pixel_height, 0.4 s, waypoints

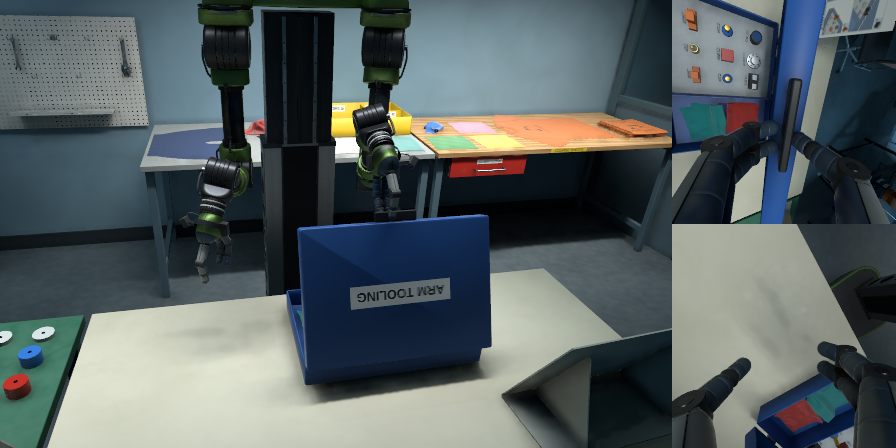R -282 662 1072, 0 100 0, 28 0 96, 72, tips 0 -45 145, 12 44 146, -12 44 147. L 137 481 1038, 12 89 -43, 24 -45 -86, 13, tips 0 16 146, 12 -15 146, -12 -14 146. Base. Camera 864, 1 44 90, 100 -3 0

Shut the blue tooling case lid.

R214267202500499500499t500500500i500500500m500500500 L379212353482502495499t500499500i500501499m500500500 B500500500
